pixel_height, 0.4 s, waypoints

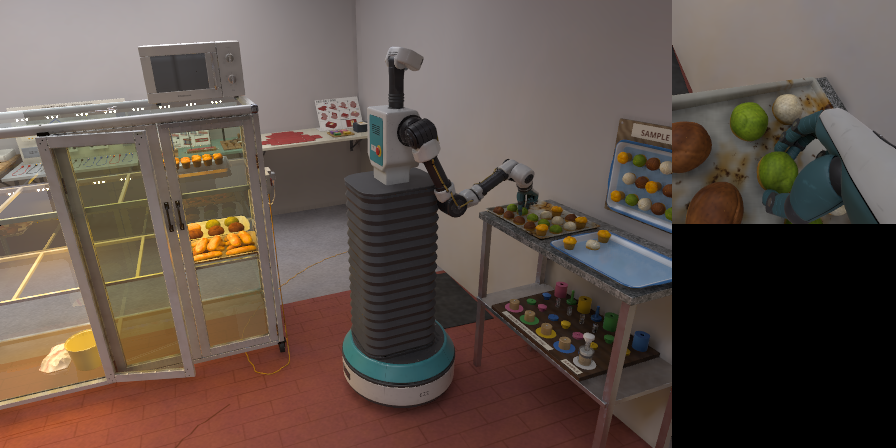R 790 781 1959, 0 100 0, 61 0 80, 40, tips 15 20 124, 24 74 126, 6 75 125, -10 40 63, -21 39 57. Base. Camera 807, -2 38 93, 100 5 0

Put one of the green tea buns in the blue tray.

R528200084500502500484t500506499i500496499m500496499r500501497l500501497
